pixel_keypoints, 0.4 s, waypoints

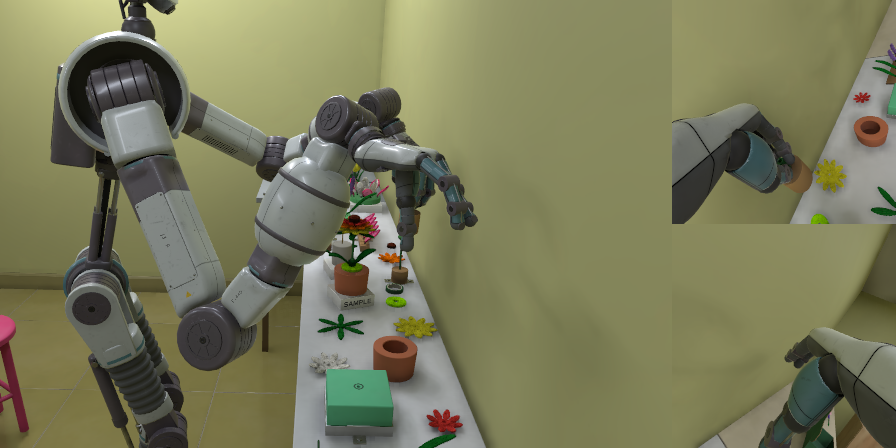R 144 8 837, 25 95 -18, 45 -28 -85, 119, tips 21 -14 152, 30 130 154, 6 130 155. L 181 -53 1391, -5 95 31, -83 -21 51, 0, tips 21 -48 153, 34 -68 155, 9 -66 154. Camera 692, 4 -95 -31

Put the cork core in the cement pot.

R573394500570524500625486500t500500500i500500500m500500500 L575430438567504440574506441t502495499i499505499m500500500
